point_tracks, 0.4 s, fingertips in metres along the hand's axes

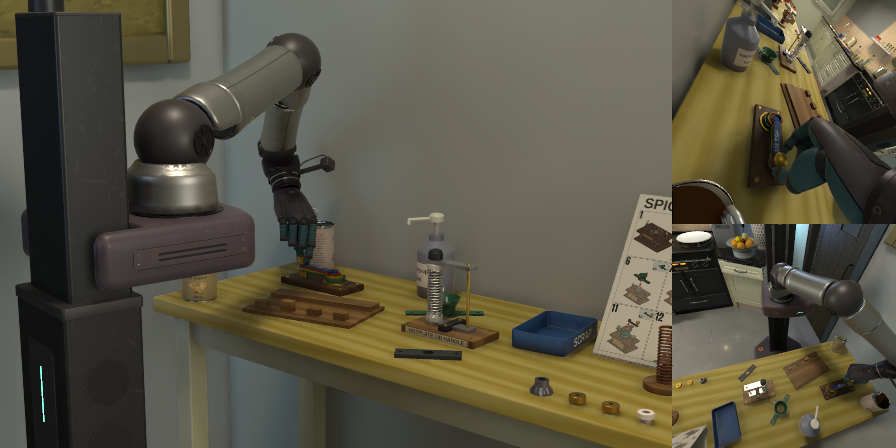R -65 64 2021, 0 98 20, 37 19 -91, 9, tips 14 30 124, 16 62 125, 7 45 63, -10 43 56, -22 42 51. Base. Camera 1281, 0 -98 -19
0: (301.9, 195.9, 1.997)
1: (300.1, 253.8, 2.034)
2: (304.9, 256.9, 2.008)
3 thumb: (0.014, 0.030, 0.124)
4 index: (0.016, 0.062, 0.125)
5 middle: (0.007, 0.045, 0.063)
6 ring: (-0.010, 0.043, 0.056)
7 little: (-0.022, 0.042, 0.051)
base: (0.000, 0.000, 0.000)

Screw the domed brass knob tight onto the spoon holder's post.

0: (302.4, 195.9, 1.996)
1: (302.5, 254.2, 2.030)
2: (302.6, 256.5, 2.010)
3 thumb: (0.022, 0.070, 0.105)
4 index: (0.022, 0.030, 0.107)
6 ring: (-0.010, 0.043, 0.055)
7 little: (-0.021, 0.041, 0.051)
